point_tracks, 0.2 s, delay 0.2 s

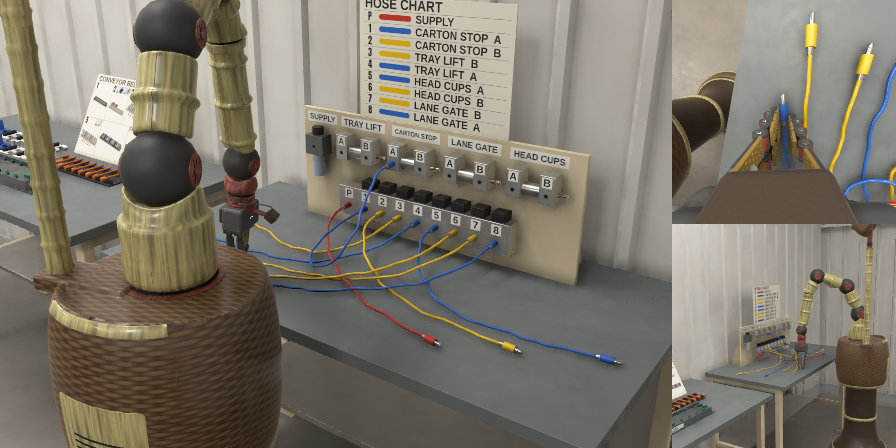R -225 117 1779, -6 91 40, 35 -36 87, 13. Base. Camera 805, -2 -92 -38
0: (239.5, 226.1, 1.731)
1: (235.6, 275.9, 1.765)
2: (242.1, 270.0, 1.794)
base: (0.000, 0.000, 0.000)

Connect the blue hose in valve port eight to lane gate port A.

0: (243.6, 214.5, 1.722)
1: (240.9, 263.4, 1.762)
2: (245.1, 260.0, 1.780)
